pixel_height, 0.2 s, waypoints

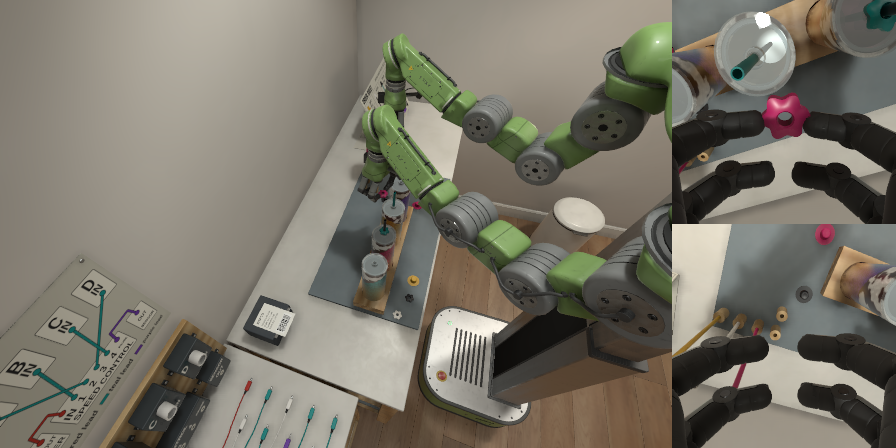R 140 680 891, 0 100 0, 1 0 -100, 17, tips 18 -16 130, 18 16 131, -18 17 131, -18 -17 130. L 69 727 640, 0 100 0, -67 0 -74, 22, tips 18 19 130, 18 -20 130, -18 -13 128, -18 13 128. Base. Camera 1022, -7 81 58, 100 8 0

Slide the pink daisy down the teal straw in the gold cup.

R391127342t500500500i500500500m500500500r500500500 L383185306500500499485t500495498i500506498m500500500r500500500 B500500500
